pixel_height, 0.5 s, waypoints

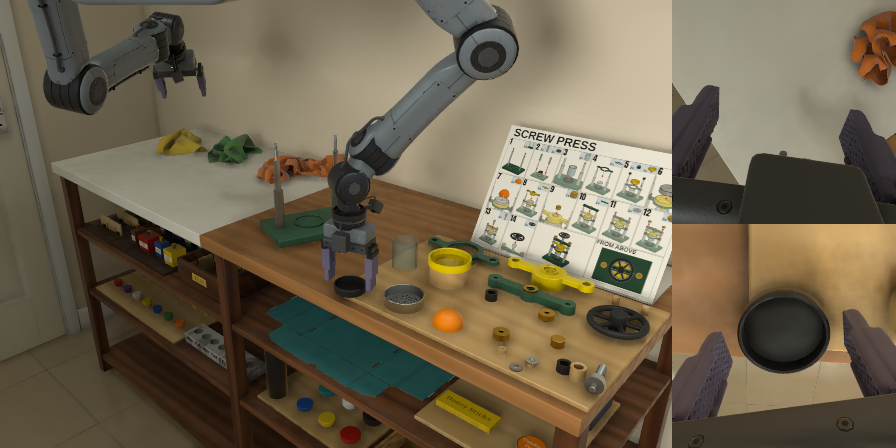R 18 609 1113, 0 100 0, 87 0 -49, 84. L -414 328 1654, -2 83 56, 100 -2 7, 94. Base. Camera 648, -1 40 92, 100 2 0

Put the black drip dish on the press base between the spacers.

R349281029500500500460 L183090320 B500500500
